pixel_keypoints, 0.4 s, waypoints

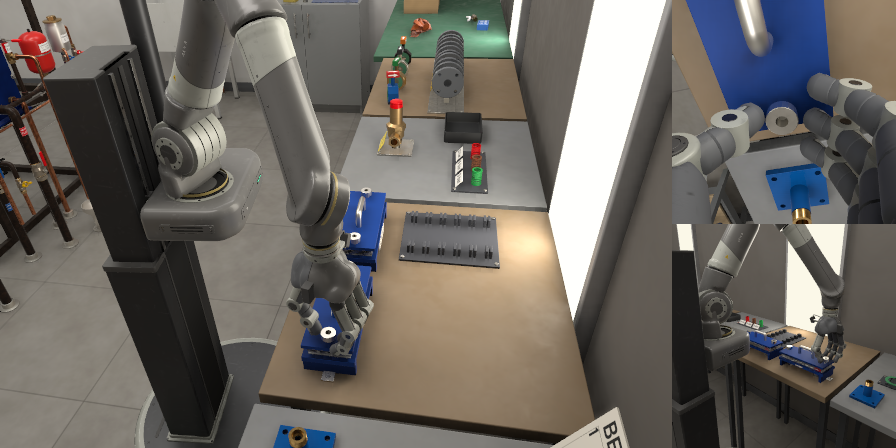R -12 189 946, 6 82 57, 90 21 -38, 33, tips 0 -29 176, 30 27 178, 0 27 178, -30 27 178. Base. Camera 1647, -5 -82 -58

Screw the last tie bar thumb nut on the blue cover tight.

R487581501483659488499654514t500506500i500496500m500494500r500495500 B500500500
